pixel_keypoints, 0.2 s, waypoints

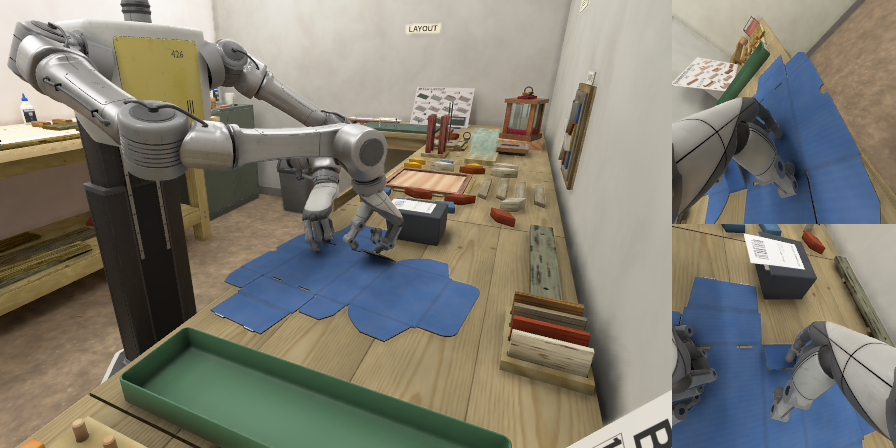R 64 55 836, -34 89 31, 87 16 47, 28, tips 15 20 122, 16 81 123, 7 47 80, -11 43 72. L -32 53 936, 19 94 29, 32 -34 88, 28, tips 15 -20 122, 16 -81 123, 6 -47 80, -11 -43 72. Base. Camera 407, 0 -93 -37

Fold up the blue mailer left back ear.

R548478498518551499534555495t500499500i500498500m500501500r500501500 L475467503490531508482546501t500499502i498487503m500500500r500500500 B500500500
